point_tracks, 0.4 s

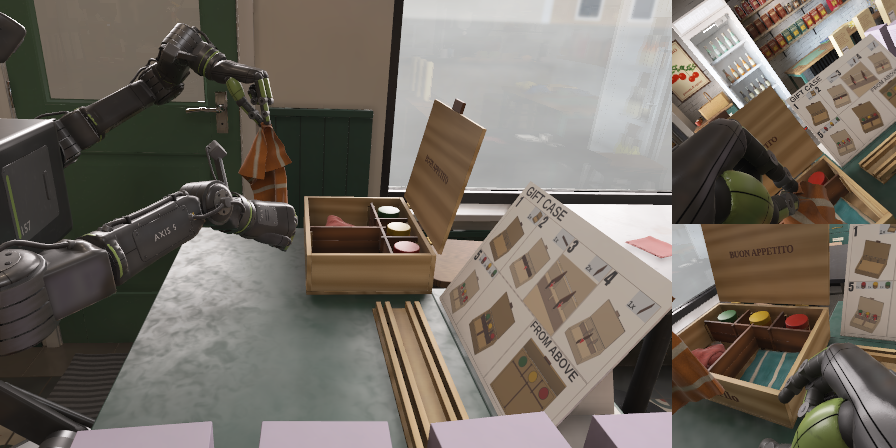R -120 13 948, -14 33 93, 98 -8 17, 21, tips 15 22 124, 15 72 125, 6 43 74, -10 40 66, -21 39 59. L -148 -211 1012, 36 91 20, -91 29 30, 0, tips 13 -42 124, 18 -55 127, 6 -45 63, -10 -43 56, -22 -42 51. Base. Camera 1347, 4 -92 -38
0: (272.9, 206.6, 0.836)
1: (260.4, 230.6, 0.945)
2: (282.3, 228.8, 0.952)
3: (0.015, 0.022, 0.124)
4: (0.015, 0.072, 0.125)
5: (0.006, 0.043, 0.074)
6: (-0.010, 0.040, 0.066)
7: (-0.021, 0.039, 0.059)
10: (237.5, 60.0, 0.988)
11: (257.0, 120.0, 1.015)
12: (265.6, 116.4, 1.009)
13: (0.013, -0.042, 0.124)
14: (0.018, -0.055, 0.127)
15: (0.006, -0.045, 0.063)
16: (-0.010, -0.043, 0.056)
17: (-0.022, -0.042, 0.051)
base: (0.000, 0.000, 0.000)

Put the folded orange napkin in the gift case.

0: (279.3, 212.6, 0.861)
1: (269.6, 228.1, 0.975)
2: (291.1, 228.1, 0.979)
3: (0.015, 0.021, 0.125)
4: (0.015, 0.073, 0.125)
6: (-0.010, 0.040, 0.067)
7: (-0.021, 0.039, 0.060)
10: (237.5, 59.9, 0.988)
11: (257.0, 119.9, 1.015)
12: (265.6, 116.4, 1.009)
13: (0.017, -0.060, 0.117)
14: (0.020, -0.032, 0.117)
15: (0.006, -0.044, 0.063)
17: (-0.021, -0.041, 0.051)
